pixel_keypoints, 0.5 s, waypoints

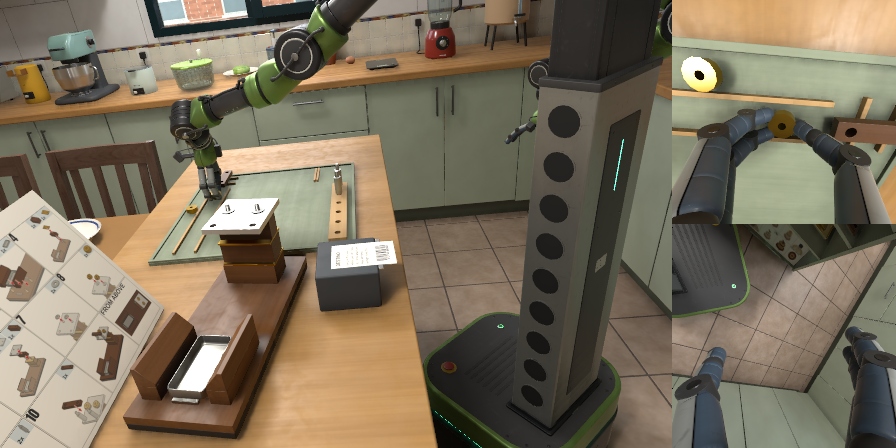R 566 -206 1369, -13 65 74, -57 -67 48, 126, tips 0 -75 146, 12 74 147, -12 74 147. L -332 -88 1300, 12 88 47, 4 -48 88, 19, tips 0 18 144, 12 -19 146, -12 -17 146. Base. Camera 1386, -11 -87 -47

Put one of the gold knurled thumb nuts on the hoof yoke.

R711343500711416500673372500i500500500m500500500 L362345449375409447373414456t500479491i500520492m500517493 B500500500
